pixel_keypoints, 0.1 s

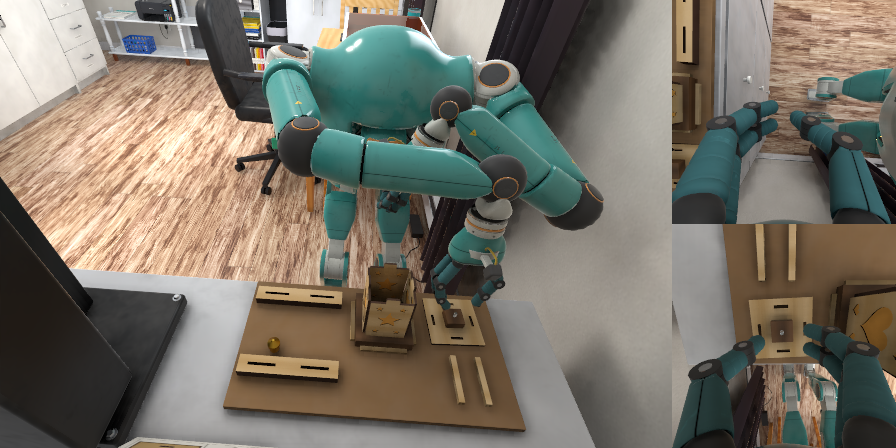R 228 136 622, -6 86 51, -100 -5 -3, 42, tips 0 -30 145, 12 29 147, -12 29 146. L 111 -52 759, -41 68 60, 3 -65 76, 12, tips 0 15 146, 12 -14 147, -12 -14 147. Camera 600, 4 -74 -68

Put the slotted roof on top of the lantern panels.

R639537516639616515605615516t500500500i500500500m500500500 L578399500548456503549471497t500500500i500499500m500501500
